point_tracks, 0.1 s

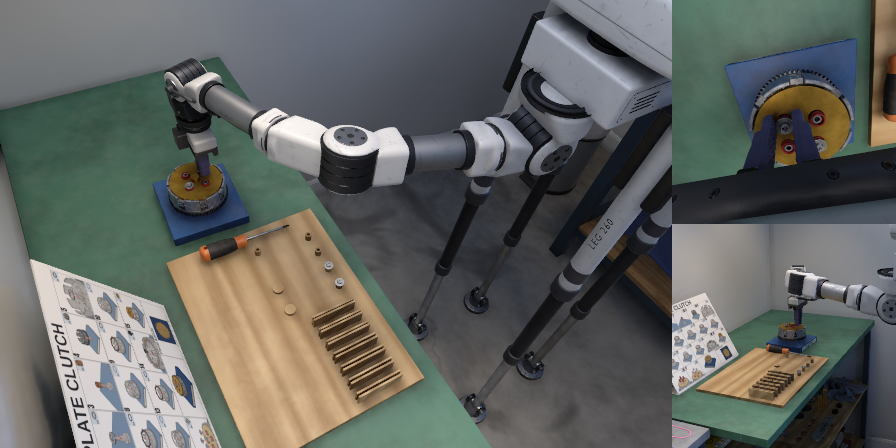R -291 -126 1133, -7 62 78, 48 71 -52, 19. Base. Camera 933, 7 -62 -78
0: (194.2, 122.8, 1.039)
1: (198.8, 159.5, 1.143)
2: (204.9, 171.0, 1.123)
base: (0.000, 0.000, 0.000)

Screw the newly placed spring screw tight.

0: (194.4, 122.6, 1.039)
1: (197.8, 157.1, 1.147)
2: (206.3, 173.2, 1.119)
